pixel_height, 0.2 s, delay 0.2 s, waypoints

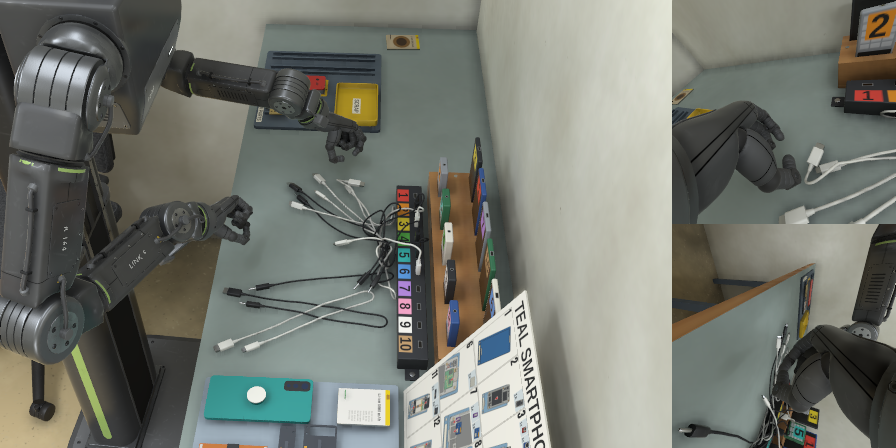R -149 1044 1013, 75 67 2, -3 0 100, 0, tips 14 33 90, 16 42 91, 5 37 57, -8 35 50, -18 33 46. L 30 1065 1246, 18 94 -30, -78 -5 -63, 13, tips 14 -22 90, 14 -57 92, 5 -37 62, -8 -34 55, -18 -33 50. Base. Camera 1109, 0 71 71, 100 0 0

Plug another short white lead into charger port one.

R250233066500500500500t500501499i501498498m500500498r500500500l500500499 L349162042496484504501t500500500i500500501m500500500r500500500l500500499 B500501500
